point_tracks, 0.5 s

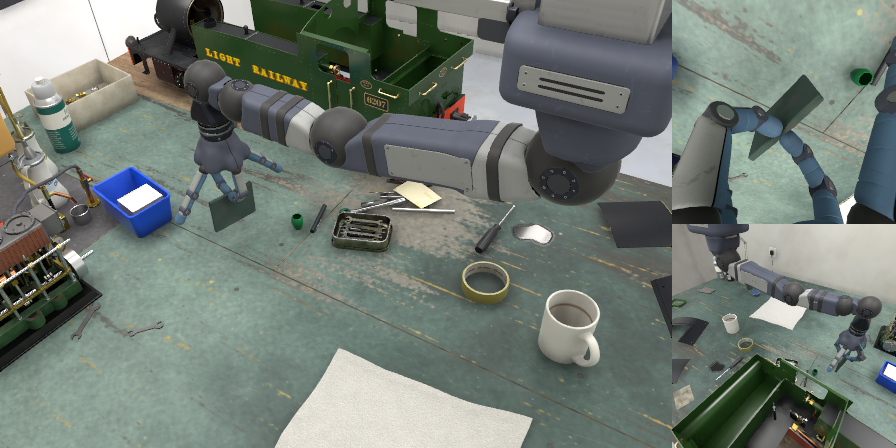R -203 -51 1189, 6 75 66, 64 48 -60, 2, tips 0 -13 133, 113 0 131, 0 5 133, -112 0 131. Base. Camera 849, -6 -74 -67
0: (219.4, 145.6, 1.110)
1: (227.9, 194.2, 1.196)
2: (234.1, 199.3, 1.182)
3: (0.000, -0.013, 0.133)
4: (0.113, 0.000, 0.131)
5: (0.000, 0.005, 0.133)
6: (-0.112, 0.000, 0.131)
base: (0.000, 0.000, 0.000)

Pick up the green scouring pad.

0: (217.0, 135.3, 1.095)
1: (226.2, 185.5, 1.180)
2: (231.8, 190.1, 1.168)
3: (0.000, -0.012, 0.131)
5: (0.000, 0.004, 0.132)
